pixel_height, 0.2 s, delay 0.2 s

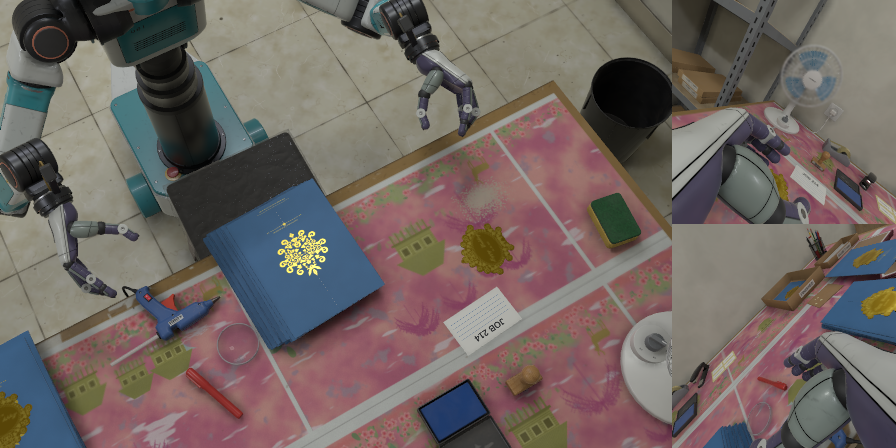R -366 1183 436, 91 34 -22, -31 23 -92, 85, tips 15 0 123, 21 100 120, 4 100 123, -12 100 120, -28 99 100. L 190 1162 688, -17 34 -93, -98 2 19, 50, tips 15 -15 122, 21 -80 123, 4 -81 123, -12 -82 120, -28 -84 106. Camera 1365, 0 92 39, 100 0 0

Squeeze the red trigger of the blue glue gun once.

R128268161498518529494t500499499i500497501m500496500r500497500l500497501 L462168157531491495488t501488498i500506500m500504499r500501500l500502501
